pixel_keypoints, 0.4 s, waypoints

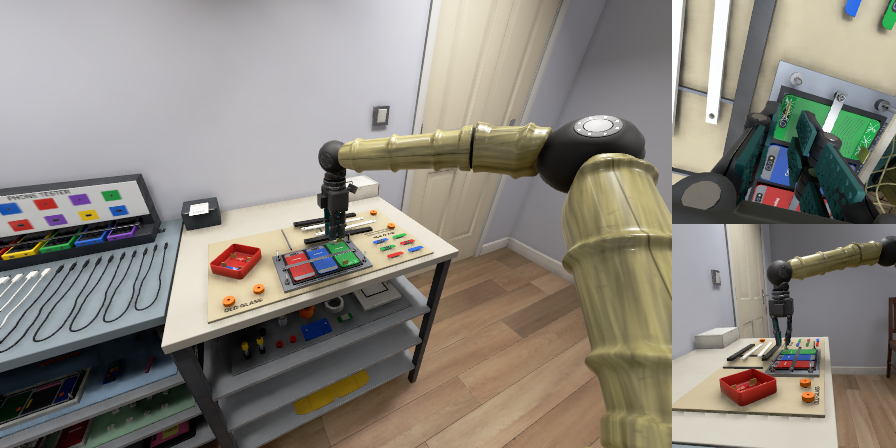R -4 23 771, 0 87 50, 40 45 -79, 21. Camera 475, 0 -87 -50

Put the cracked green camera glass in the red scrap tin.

R498468517495514515501524516
